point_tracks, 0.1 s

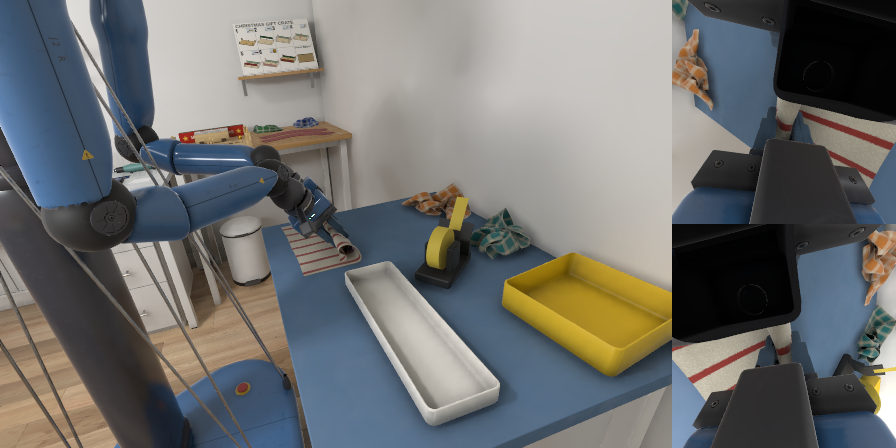R 5 30 809, 60 55 58, 71 -69 -9, 22. L -19 -5 891, 68 66 33, -72 69 8, 23. Base. Camera 397, -10 -90 -42
0: (304.1, 206.8, 0.739)
1: (330.9, 241.9, 0.810)
2: (343.5, 229.7, 0.807)
10: (295.0, 189.5, 0.851)
11: (321.8, 226.8, 0.892)
12: (333.6, 215.4, 0.889)
base: (0.000, 0.000, 0.000)

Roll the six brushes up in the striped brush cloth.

0: (300.2, 210.5, 0.740)
1: (330.8, 242.6, 0.811)
2: (342.4, 229.5, 0.806)
10: (291.8, 192.7, 0.852)
11: (321.9, 227.4, 0.893)
12: (332.7, 215.2, 0.888)
